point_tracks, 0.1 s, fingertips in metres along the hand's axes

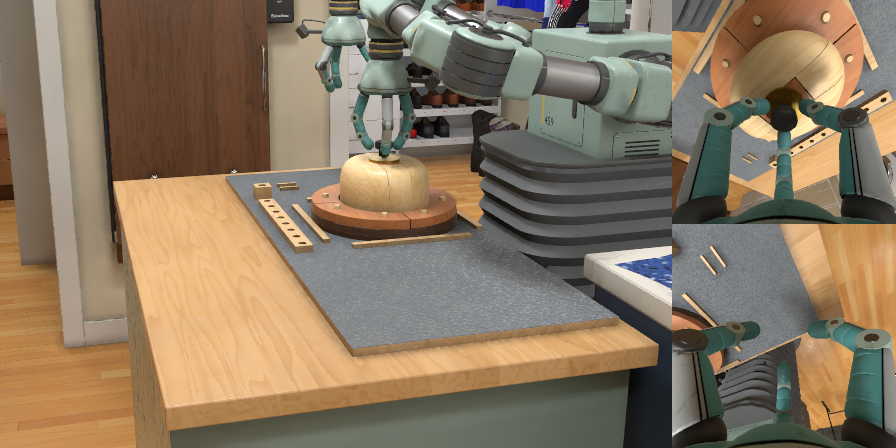R 16 -290 1999, 0 96 27, 69 -20 70, 59, tips 0 -38 139, 33 19 139, -33 19 139. L 86 -143 1671, 0 96 28, 4 28 -96, 39, tips 0 28 147, 24 -13 147, -24 -14 147. Base. Camera 479, 0 -96 -28
0: (342.5, 28.5, 1.966)
1: (329.4, 88.0, 1.972)
2: (355.1, 84.3, 2.027)
3 thumb: (0.000, -0.038, 0.139)
4 index: (0.033, 0.019, 0.139)
5 middle: (-0.033, 0.019, 0.139)
10: (384.4, 74.2, 1.637)
11: (384.9, 145.6, 1.642)
12: (381.8, 139.0, 1.699)
13 thumb: (0.000, 0.028, 0.147)
14 index: (0.024, -0.013, 0.147)
15 middle: (-0.024, -0.014, 0.147)
base: (0.000, 0.000, 0.000)

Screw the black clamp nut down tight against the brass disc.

0: (342.5, 28.5, 1.966)
1: (329.5, 88.0, 1.972)
2: (355.1, 84.3, 2.027)
4 index: (0.033, 0.018, 0.139)
10: (384.6, 74.2, 1.638)
11: (393.0, 144.5, 1.652)
12: (374.2, 140.2, 1.689)
13 thumb: (0.000, 0.022, 0.147)
14 index: (0.019, -0.011, 0.147)
15 middle: (-0.020, -0.012, 0.147)
